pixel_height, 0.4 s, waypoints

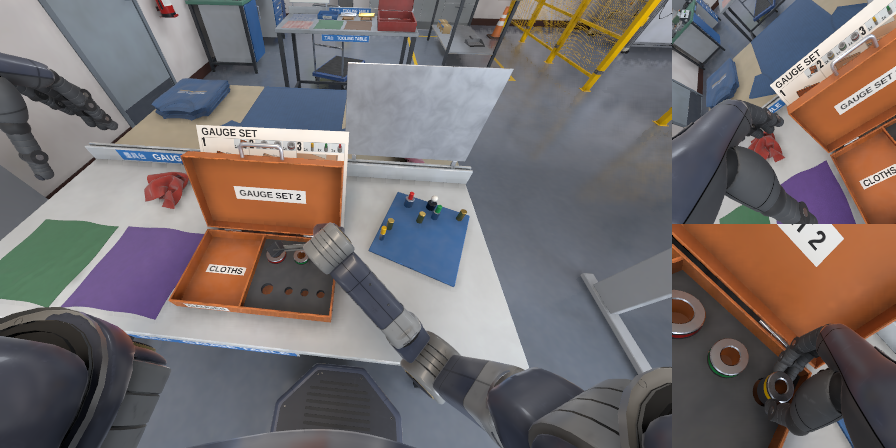R -34 551 327, 0 100 0, -6 0 100, 26, tips 15 26 124, 23 67 125, 6 67 125, -10 42 56, -22 42 51. L -366 193 294, 0 100 0, -9 0 -100, 96, tips 15 12 123, 21 -106 124, 4 -106 125, -13 -107 122, -28 -104 102. Base. Head 5 52. Camera 606, 0 79 61, 100 0 0

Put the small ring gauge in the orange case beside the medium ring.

R322253051500500500485t502518495i499491498m500492497r500500500l501499500 L076143413500500500500
